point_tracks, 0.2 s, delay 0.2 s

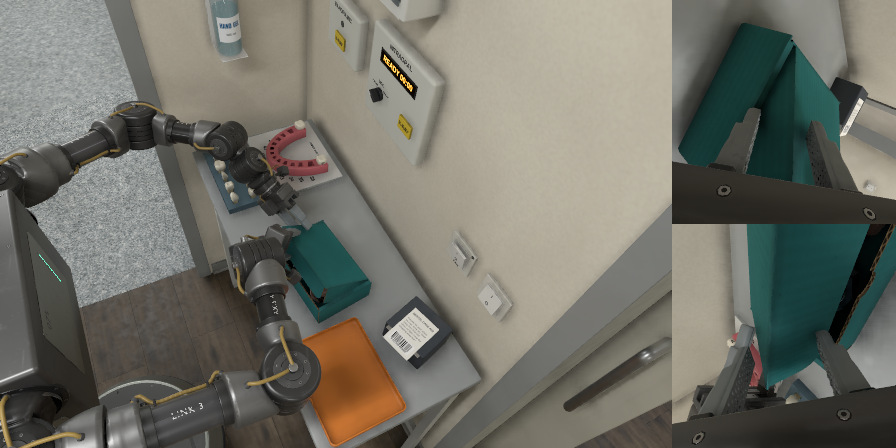R -113 50 1189, 32 -11 94, -37 90 23, 58. L -91 6 1260, 62 73 30, 59 -17 -79, 44. Base. Camera 1122, 5 -59 -80
0: (267.3, 251.3, 1.076)
1: (295.0, 229.3, 1.180)
2: (283.9, 257.3, 1.198)
10: (270.3, 191.0, 1.224)
11: (307.0, 223.2, 1.235)
12: (294.1, 227.2, 1.285)
base: (0.000, 0.000, 0.000)

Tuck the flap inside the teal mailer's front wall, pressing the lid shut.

0: (269.1, 251.6, 1.080)
1: (295.4, 232.0, 1.185)
2: (286.6, 255.0, 1.200)
10: (270.7, 191.6, 1.226)
11: (307.2, 223.7, 1.238)
12: (294.3, 227.7, 1.288)
